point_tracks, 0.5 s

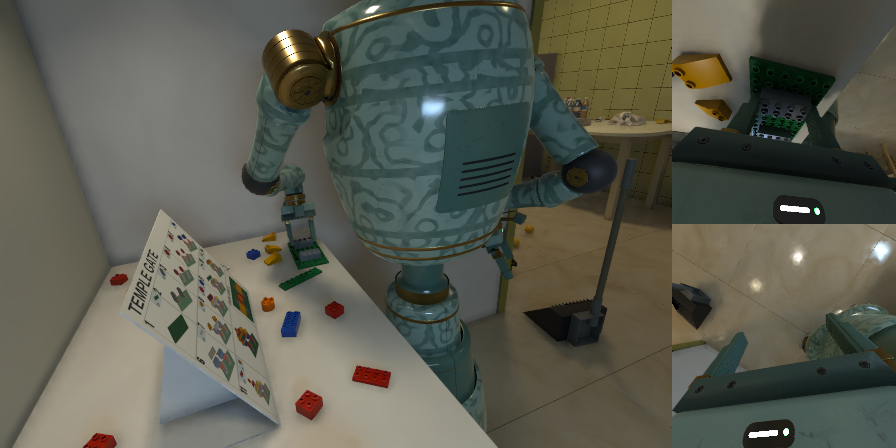R 503 118 984, 48 86 15, -44 39 -81, 110. L -111 54 1127, 17 98 2, 95 -17 25, 63. Base. Camera 1240, -8 -93 -37
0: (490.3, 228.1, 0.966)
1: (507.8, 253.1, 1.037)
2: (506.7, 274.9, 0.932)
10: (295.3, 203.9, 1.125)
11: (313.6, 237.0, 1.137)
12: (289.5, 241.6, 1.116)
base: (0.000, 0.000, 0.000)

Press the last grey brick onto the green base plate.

0: (489.9, 228.0, 0.967)
1: (507.5, 253.0, 1.038)
2: (506.4, 274.7, 0.933)
10: (295.2, 204.1, 1.123)
11: (315.9, 236.8, 1.138)
12: (287.1, 242.4, 1.113)
